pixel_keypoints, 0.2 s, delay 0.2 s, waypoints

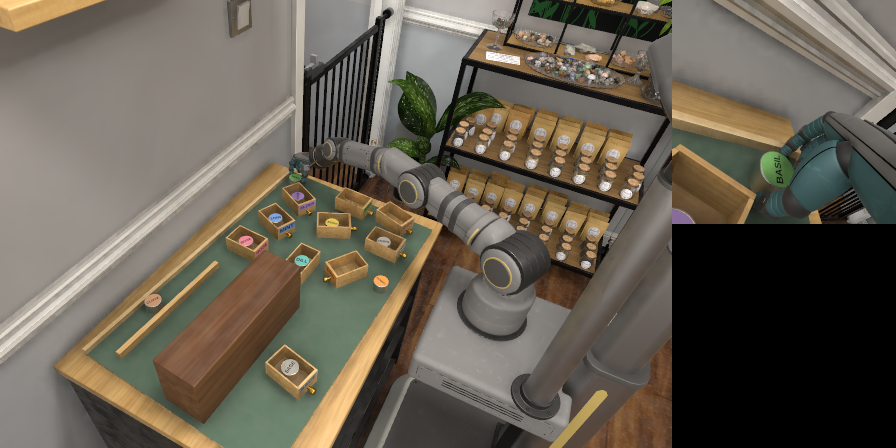R -121 -139 1481, -32 70 63, -51 -69 51, 28, tips 13 11 104, 13 67 105, 5 37 62. Base. Camera 939, 7 -73 -68

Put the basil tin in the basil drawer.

R470383501463437503457424500t500505500i500495500m500500500 B500500500
